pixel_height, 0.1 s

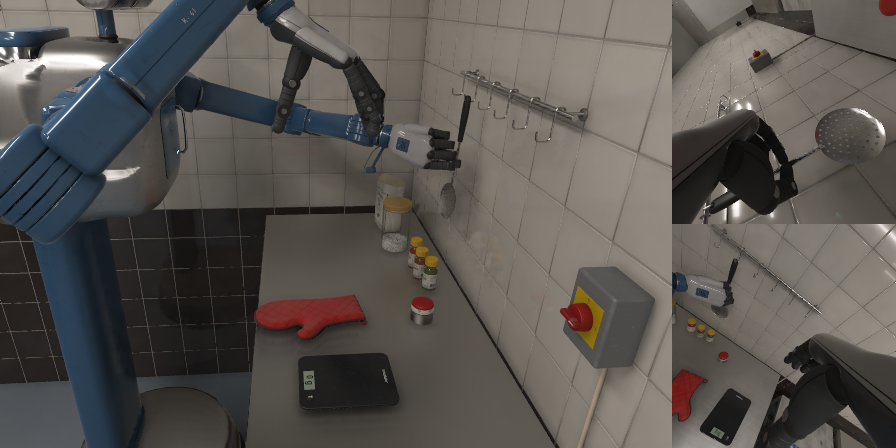R -16 199 864, 0 100 0, 100 0 9, 136, tips 21 -16 175, 30 148 177, 6 149 178, -18 150 173, -40 147 146. L 345 388 1292, 97 15 21, -22 0 98, 0, tips 28 -55 156, 27 -76 157, 10 -64 89, -14 -61 80, -31 -59 72. Camera 804, 1 42 91, 100 -2 0

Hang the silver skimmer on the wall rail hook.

R324123606t500500500i500500500r500500500 L458158417499500498500t502484492i502515490m500500500r500500500l501500500
